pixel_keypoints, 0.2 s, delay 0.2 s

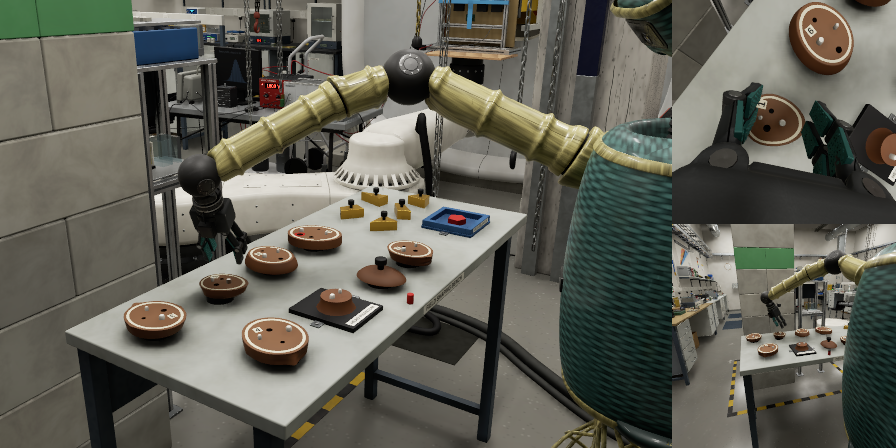R -253 60 1498, 10 69 72, 97 8 -22, 63. Base. Camera 686, 1 -94 -34

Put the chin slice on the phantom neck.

R375485502370536502404542502 B500500500
